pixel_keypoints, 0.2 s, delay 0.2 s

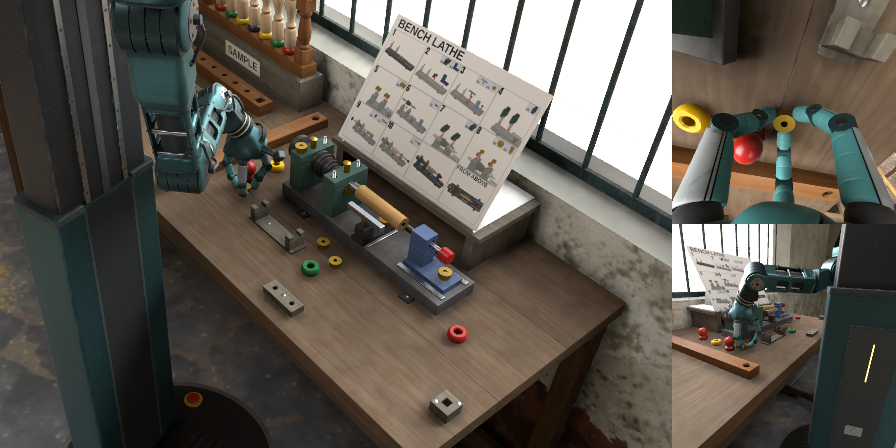R -204 -87 1774, -7 77 64, -89 24 -39, 25, tips 0 -20 153, 18 11 153, -19 11 153. Base. Camera 1093, 7 -77 -64

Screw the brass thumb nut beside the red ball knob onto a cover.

R409375500414439498404444502t500516493i481489489m520489489 B500500500
